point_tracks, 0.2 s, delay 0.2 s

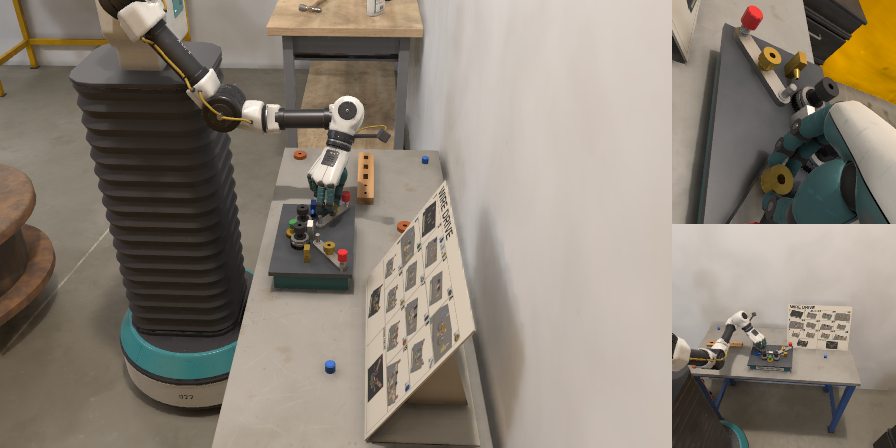R -8 -41 1481, -1 83 56, -47 49 -74, 19, tips 15 29 124, 24 64 125, 6 63 125, -10 43 56, -22 42 51. Base. Camera 1696, 0 -82 -57
0: (331.7, 161.1, 1.414)
1: (335.4, 202.1, 1.496)
2: (327.6, 209.8, 1.467)
3: (0.015, 0.029, 0.124)
4: (0.024, 0.064, 0.125)
5: (0.006, 0.063, 0.125)
6: (-0.010, 0.043, 0.056)
7: (-0.022, 0.042, 0.051)
base: (0.000, 0.000, 0.000)

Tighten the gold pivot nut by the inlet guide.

0: (331.8, 161.3, 1.414)
1: (334.8, 201.1, 1.500)
2: (328.4, 211.2, 1.462)
3: (0.014, 0.026, 0.124)
4: (0.023, 0.068, 0.125)
5: (0.006, 0.067, 0.125)
7: (-0.021, 0.042, 0.051)
